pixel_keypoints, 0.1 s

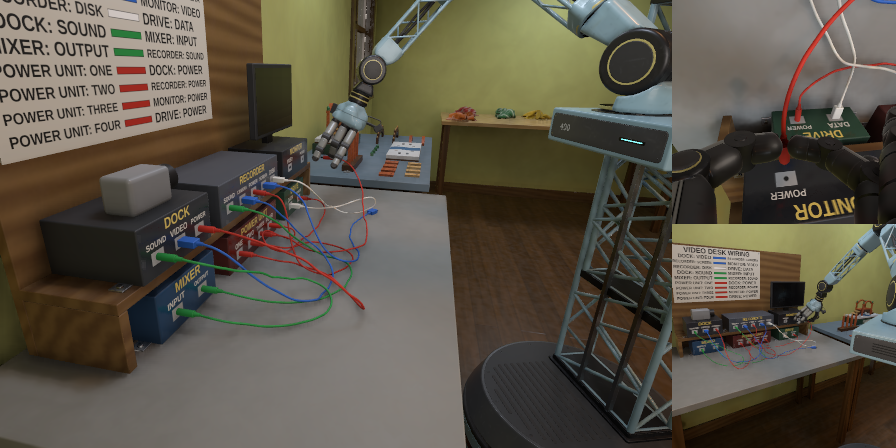R -8 -204 1290, -40 88 26, -21 19 -96, 4, tips 0 -14 159, 30 105 172, 0 13 160, -30 95 177. Camera 421, 2 -93 -35

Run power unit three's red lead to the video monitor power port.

R503348507488402501488402508t500519486i500501499m500471478r500500500
